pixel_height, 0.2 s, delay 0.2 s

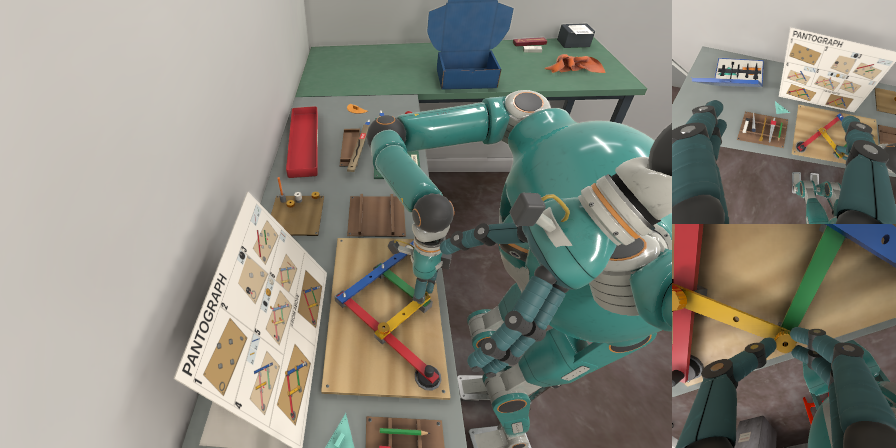R 146 750 574, 0 100 1, 39 0 92, 16, tips 0 -17 145, 12 15 146, -12 16 147. L 121 375 278, -68 74 1, -5 -6 100, 126, tips 0 75 145, 12 -74 147, -12 -74 147. Base. Camera 809, -4 68 73, 100 6 0

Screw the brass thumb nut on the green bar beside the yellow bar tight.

R421291059500607500485t500508497i500495498m500493498 L468296435 B500500500
